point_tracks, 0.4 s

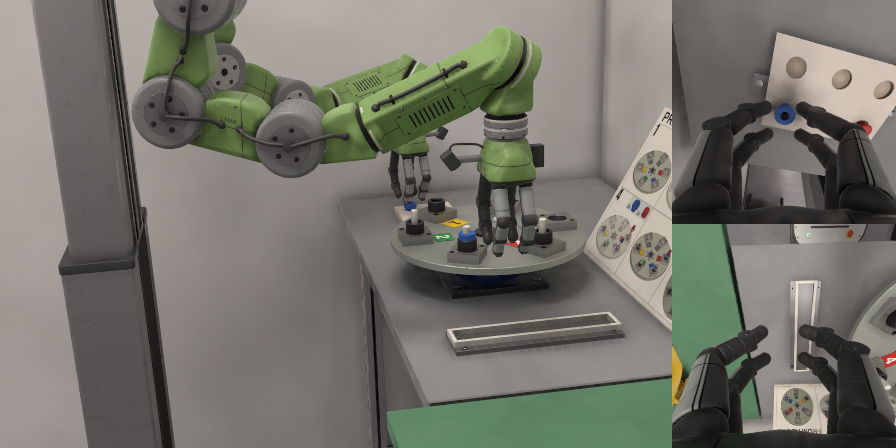R 240 22 1360, 5 95 31, -13 -31 94, 34, tips 19 -25 146, 18 25 146, -18 24 147, -18 -25 147. L 160 -67 2065, 5 95 31, 33 28 -90, 25, tips 18 20 146, 18 -21 146, -18 -20 147, -18 21 147. Base. Camera 645, -6 -95 -31
0: (504.7, 156.3, 1.322)
1: (510.3, 244.6, 1.335)
2: (499.2, 232.5, 1.385)
3: (0.019, -0.025, 0.146)
4: (0.018, 0.025, 0.146)
5: (-0.018, 0.024, 0.147)
6: (-0.018, -0.025, 0.147)
10: (407.5, 137.5, 2.028)
11: (413.4, 194.6, 2.045)
12: (405.1, 189.3, 2.086)
13: (0.018, 0.020, 0.146)
14: (0.018, -0.021, 0.146)
15: (-0.018, -0.020, 0.147)
16: (-0.018, 0.021, 0.147)
base: (0.000, 0.000, 0.000)

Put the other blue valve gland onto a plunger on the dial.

0: (504.8, 156.3, 1.322)
1: (510.3, 244.7, 1.335)
2: (499.2, 232.5, 1.385)
4: (0.018, 0.026, 0.147)
5: (-0.018, 0.025, 0.147)
6: (-0.018, -0.024, 0.147)
10: (407.8, 138.6, 2.027)
11: (413.6, 195.7, 2.045)
12: (405.5, 190.6, 2.084)
13: (0.018, 0.018, 0.146)
14: (0.018, -0.019, 0.146)
15: (-0.018, -0.018, 0.147)
16: (-0.018, 0.018, 0.147)
